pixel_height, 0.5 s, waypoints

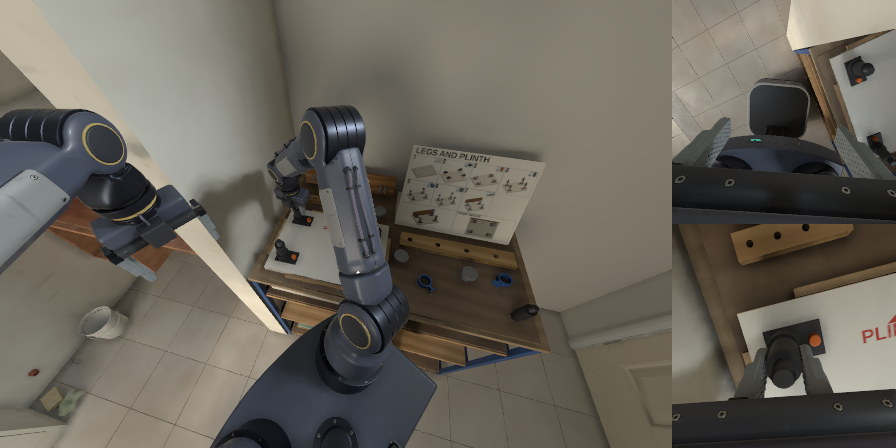R -143 637 562, 5 99 14, 92 0 -39, 32. L -284 360 213, 0 100 0, 69 0 72, 110. Base. Head -46 52. Camera 726, 0 79 61, 100 0 0

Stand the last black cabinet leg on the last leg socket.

R297209087500500500518 L182251366500500500500 B500500500 E500500
